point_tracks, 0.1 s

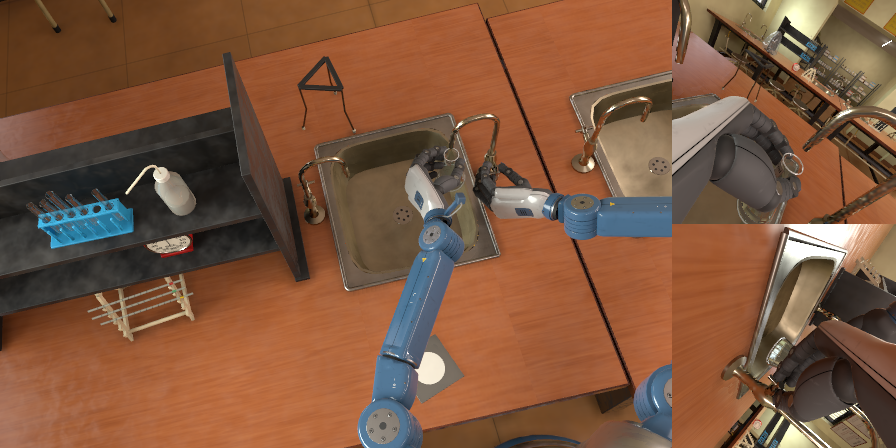R 423 -134 1673, -15 -74 66, -87 41 26, 13, tips 18 56 177, 32 86 180, 5 95 176, -18 84 173, -39 86 156. L 289 -168 1650, 59 -56 59, 80 50 -33, 28, tips 21 -40 176, 30 -89 177, 6 -90 178, -18 -85 172, -40 -88 156. Camera 1611, -12 -42 -90
0: (513.6, 204.6, 1.594)
1: (504.1, 168.6, 1.669)
2: (492.1, 174.1, 1.678)
3: (0.018, 0.056, 0.177)
4: (0.032, 0.086, 0.180)
5: (0.005, 0.095, 0.176)
6: (-0.018, 0.084, 0.173)
7: (-0.039, 0.086, 0.156)
10: (424.2, 181.7, 1.579)
11: (456.2, 161.9, 1.642)
12: (439.9, 153.1, 1.658)
13: (0.021, -0.040, 0.176)
14: (0.030, -0.089, 0.177)
15: (0.006, -0.090, 0.178)
16: (-0.018, -0.085, 0.172)
17: (-0.040, -0.088, 0.156)

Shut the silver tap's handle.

0: (513.6, 204.8, 1.593)
1: (501.8, 169.9, 1.670)
2: (494.4, 173.3, 1.675)
3: (0.023, 0.064, 0.175)
4: (0.030, 0.076, 0.177)
5: (0.006, 0.095, 0.176)
7: (-0.039, 0.086, 0.155)
10: (424.1, 182.2, 1.577)
11: (453.6, 160.9, 1.642)
12: (442.3, 154.8, 1.653)
13: (0.023, -0.058, 0.172)
14: (0.030, -0.079, 0.175)
15: (0.006, -0.084, 0.176)
